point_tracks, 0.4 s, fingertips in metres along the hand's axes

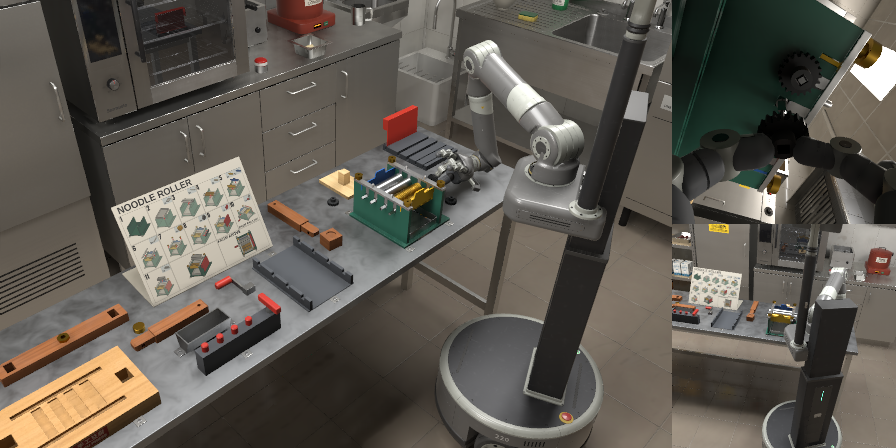R 330 -154 2172, -78 30 -54, 31 -57 -76, 12, tips 0 -19 157, 30 96 176, 0 16 159, -30 94 176. Base. Camera 2115, 1 -81 -59
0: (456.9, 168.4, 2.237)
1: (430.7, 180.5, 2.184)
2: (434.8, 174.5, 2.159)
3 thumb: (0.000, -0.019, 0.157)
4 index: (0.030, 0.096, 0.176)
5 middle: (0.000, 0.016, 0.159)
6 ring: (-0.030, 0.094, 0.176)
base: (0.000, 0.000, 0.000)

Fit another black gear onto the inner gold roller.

0: (456.2, 168.8, 2.235)
1: (430.7, 179.8, 2.177)
2: (433.3, 176.0, 2.162)
3 thumb: (0.000, -0.006, 0.150)
4 index: (0.030, 0.095, 0.176)
5 middle: (0.000, -0.005, 0.147)
